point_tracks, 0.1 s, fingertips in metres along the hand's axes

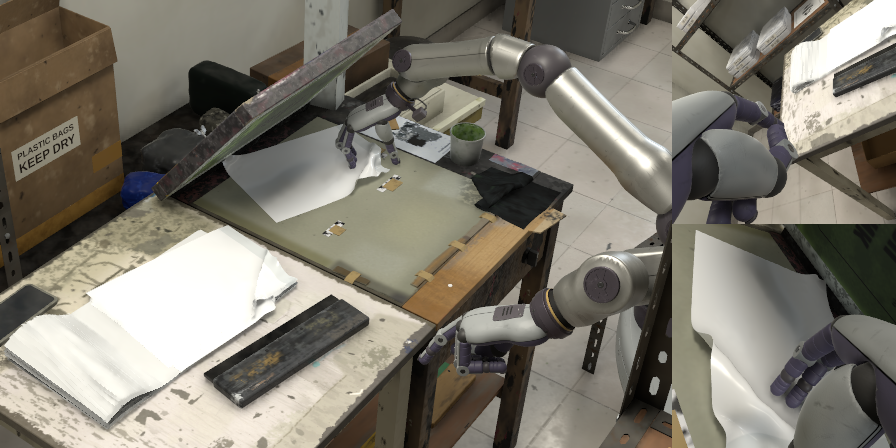R 59 -134 2357, -4 80 60, -100 -4 -2, 74, tips 9 -15 134, 25 76 139, 5 74 138, -14 74 134. L 185 210 1506, -20 84 51, 94 31 -13, 0, tips 36 -86 104, 29 -124 133, 5 -28 83, -11 -25 77. Camera 1321, 4 -80 -60
0: (366.4, 110.4, 2.285)
1: (385.3, 160.2, 2.358)
2: (340.9, 158.6, 2.356)
3 thumb: (0.009, -0.015, 0.134)
4 index: (0.025, 0.076, 0.139)
5 middle: (0.005, 0.074, 0.138)
6 ring: (-0.014, 0.074, 0.134)
10: (497.1, 308.0, 1.445)
11: (479.8, 381.6, 1.505)
12: (465.6, 376.7, 1.508)
13 thumb: (0.036, -0.086, 0.104)
14 index: (0.029, -0.124, 0.133)
15 middle: (0.005, -0.028, 0.083)
16 ring: (-0.011, -0.025, 0.077)

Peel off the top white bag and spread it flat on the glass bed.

0: (366.1, 112.4, 2.286)
1: (385.1, 161.9, 2.358)
2: (342.2, 161.0, 2.357)
3 thumb: (0.009, -0.016, 0.134)
4 index: (0.024, 0.069, 0.138)
10: (496.8, 307.8, 1.446)
11: (479.6, 381.3, 1.506)
12: (465.4, 376.5, 1.508)
13 thumb: (0.037, -0.086, 0.104)
14 index: (0.029, -0.123, 0.133)
15 middle: (0.005, -0.027, 0.083)
